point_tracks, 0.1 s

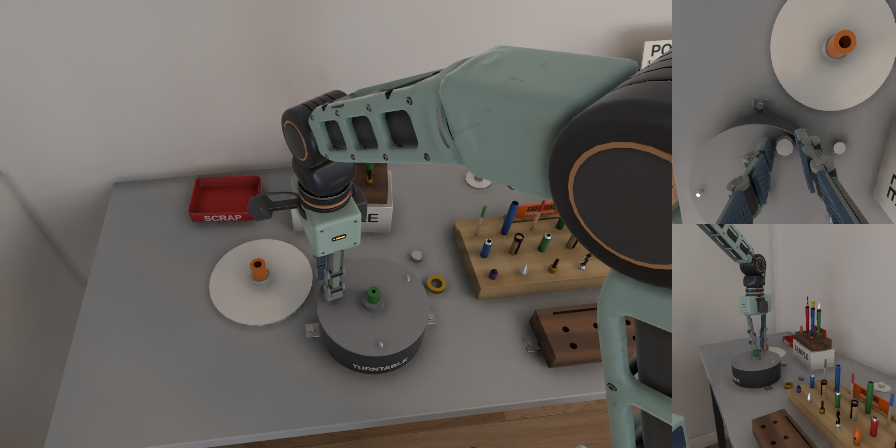R -11 81 728, 1 65 76, -35 -71 61, 28. Base. Camera 695, -2 -65 -76
0: (325.4, 225.6, 0.637)
1: (333.2, 290.1, 0.714)
2: (322.3, 265.3, 0.743)
base: (0.000, 0.000, 0.000)

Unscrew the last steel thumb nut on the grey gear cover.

0: (325.2, 225.8, 0.637)
1: (324.9, 290.9, 0.713)
2: (330.3, 264.5, 0.744)
